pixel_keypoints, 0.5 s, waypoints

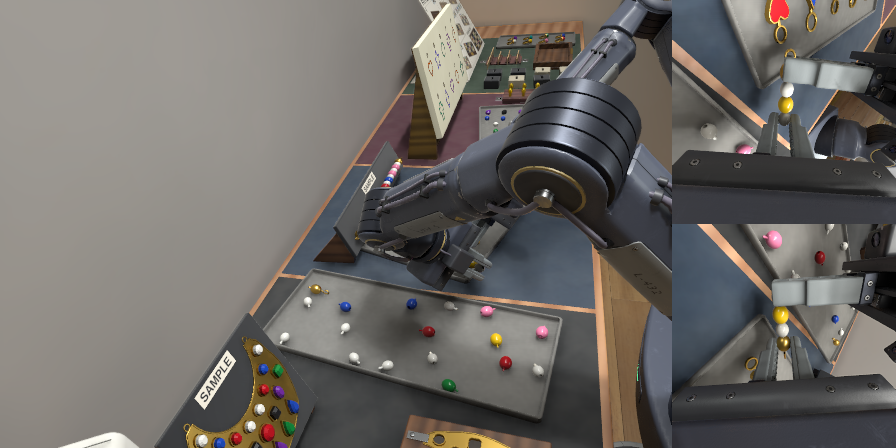R 207 43 910, -52 84 15, -71 -33 -62, 15. L 229 71 859, 72 35 59, 51 -85 -13, 13. Base. Camera 1440, -14 -84 -53

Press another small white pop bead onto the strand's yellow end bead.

R666453487629547480622541489 L591521509639548512633564510 B500500500
